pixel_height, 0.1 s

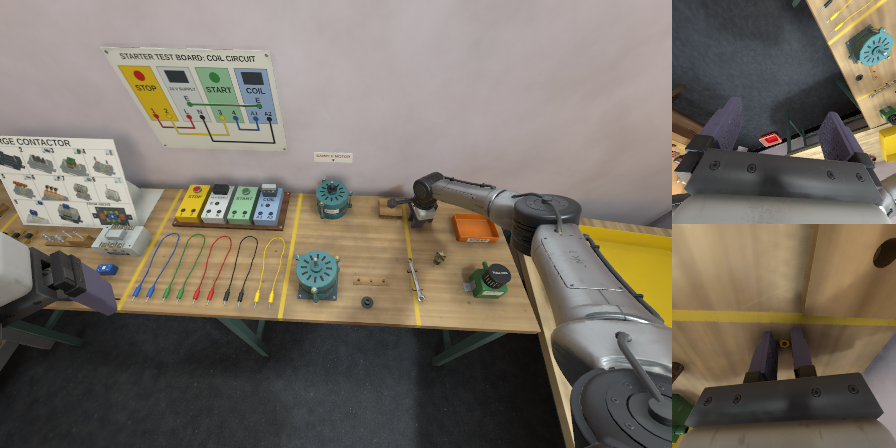R 280 750 554, 0 100 0, -16 0 99, 19. L -288 270 71, 0 100 0, 80 0 60, 94. Base. Camera 762, 0 81 59, 100 0 0

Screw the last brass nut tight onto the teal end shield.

R415220012500500500481 L042326493 B500500500
